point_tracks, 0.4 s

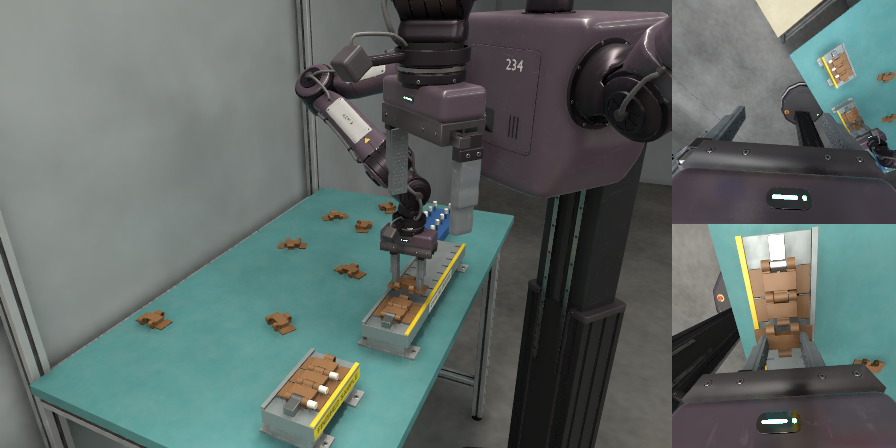R 155 122 1140, 4 92 40, -89 -15 43, 43. L 93 -24 546, 3 91 41, -39 -36 85, 110. Base. Camera 684, -3 -91 -41
0: (407.9, 228.8, 1.092)
1: (420.9, 282.5, 1.127)
2: (393.1, 276.7, 1.154)
10: (430.0, 80.2, 0.497)
11: (394.8, 180.7, 0.601)
12: (463.1, 222.1, 0.491)
base: (0.000, 0.000, 0.000)

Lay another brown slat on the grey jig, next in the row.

0: (407.5, 231.1, 1.094)
1: (417.5, 284.0, 1.131)
2: (395.5, 279.4, 1.153)
10: (429.9, 80.4, 0.497)
11: (394.7, 180.8, 0.600)
12: (462.9, 222.3, 0.491)
base: (0.000, 0.000, 0.001)
